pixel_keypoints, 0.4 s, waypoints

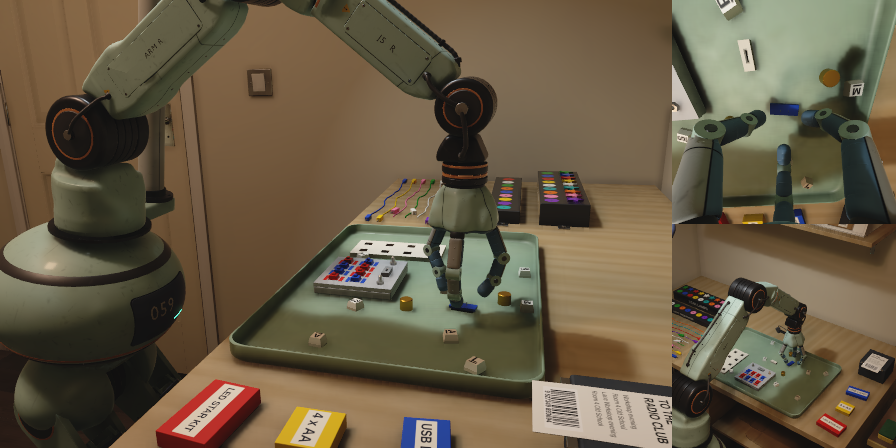R 176 90 800, 3 96 27, 60 20 -78, 47, tips 0 -32 147, 27 16 147, -27 16 147. Base. Camera 352, -4 -96 -27

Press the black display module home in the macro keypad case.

R633465554614574548647592556t500503500i499500499m502498500 B500500500
